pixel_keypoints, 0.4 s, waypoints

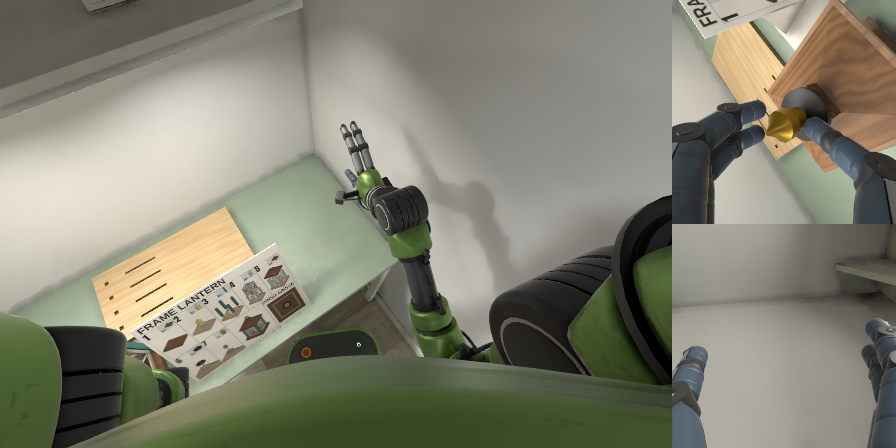R 32 -167 673, -38 -80 47, -3 -50 -87, 126, tips 0 -75 146, 12 74 147, -12 74 147. L -621 371 640, 22 -21 95, -27 93 26, 32, tips 0 26 145, 12 -23 147, -12 -23 146. Base. Head -8 64. Camera 1017, 0 -44 -90

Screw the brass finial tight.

R534449500t500500500i500500500m500500500 L201799512240753504220728496t500501500i500499500m500499500 B500500500 E500499
